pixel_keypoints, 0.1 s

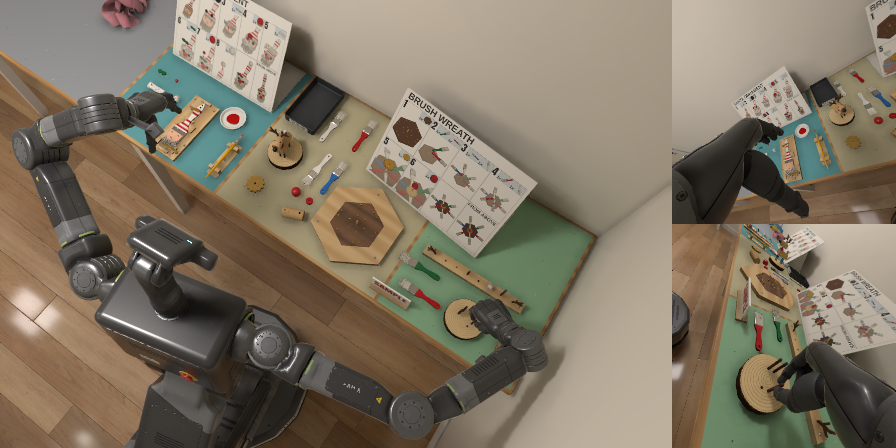R 366 254 1357, -1 30 95, -43 -86 26, 0, tips 15 38 124, 16 57 126, 7 44 67, -10 42 60, -22 40 54. L -405 -225 1223, 0 37 93, -37 86 -35, 96, tips 15 12 123, 21 -106 124, 4 -106 125, -13 -107 122, -28 -104 102. Base. Camera 1419, 0 -38 -93

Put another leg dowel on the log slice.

R651634500641650499635636501t500498500i500503500m500500500r500499501l500500500 L312311500 B500500500
